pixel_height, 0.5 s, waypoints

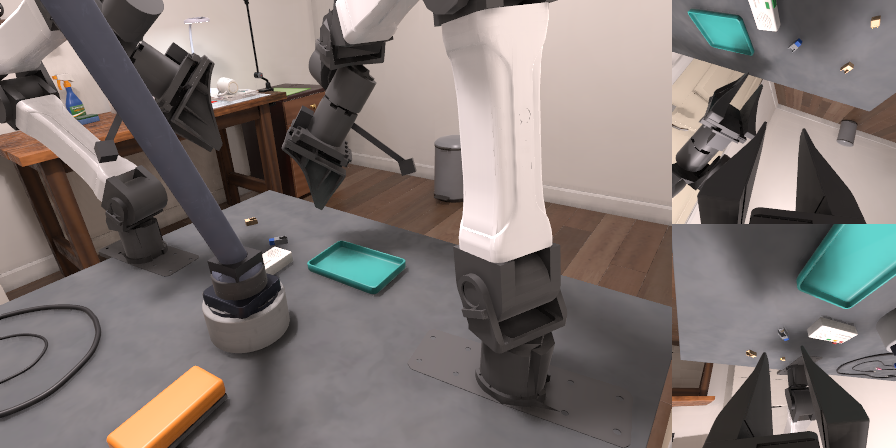R -45 259 631, -56 83 4, -1 4 -100, 36. L -205 157 631, 67 69 27, -57 23 79, 37. Camera 340, -4 44 90, 100 9 0

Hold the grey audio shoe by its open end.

R289206064501481500497 L201146185523530498497
